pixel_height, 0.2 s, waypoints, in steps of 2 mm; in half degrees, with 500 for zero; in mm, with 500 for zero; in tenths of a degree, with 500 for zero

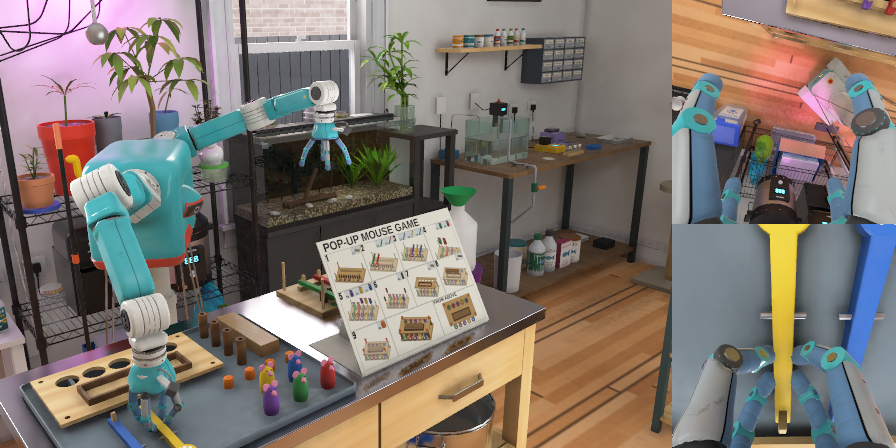R -347 691 1029, -1 100 0, -100 -1 9, 20, tips 0 -18 123, 16 0 122, 0 16 123, -18 0 122. L -40 399 1958, 0 100 0, 11 0 -99, 126, tips 0 73 123, 73 0 123, 0 -73 123, -73 0 123. Base. Camera 1625, -1 29 96, 100 2 0

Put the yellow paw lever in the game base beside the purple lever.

R155418468500500500485t500512494i481500490m500480489r518500491 L324161613 B500500500
